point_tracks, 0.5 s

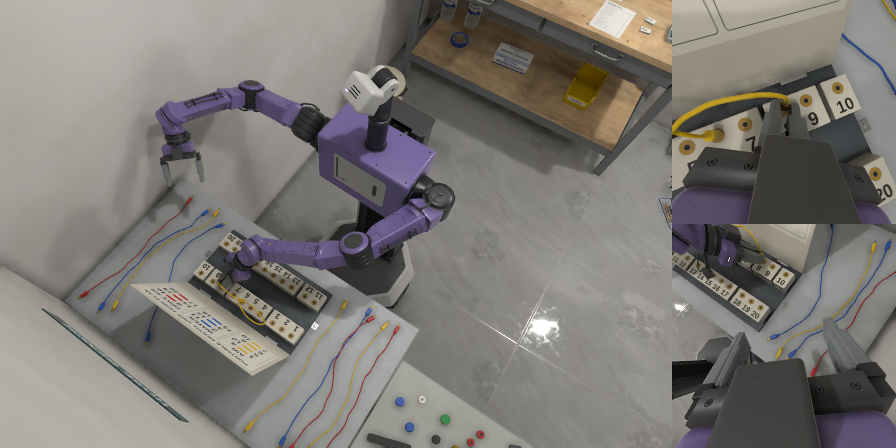R -495 -144 1582, 10 93 36, -99 14 -9, 94. L -384 200 1633, -61 58 54, -42 -81 40, 11. Base. Camera 2477, 1 -44 -90
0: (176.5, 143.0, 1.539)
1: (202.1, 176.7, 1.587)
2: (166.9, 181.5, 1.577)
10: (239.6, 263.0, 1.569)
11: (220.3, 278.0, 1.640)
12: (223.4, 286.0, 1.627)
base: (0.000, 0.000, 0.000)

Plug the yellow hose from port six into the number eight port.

0: (176.3, 143.2, 1.539)
1: (201.9, 176.9, 1.587)
2: (166.7, 181.6, 1.577)
10: (239.2, 265.8, 1.583)
11: (222.1, 281.8, 1.656)
12: (224.1, 286.9, 1.648)
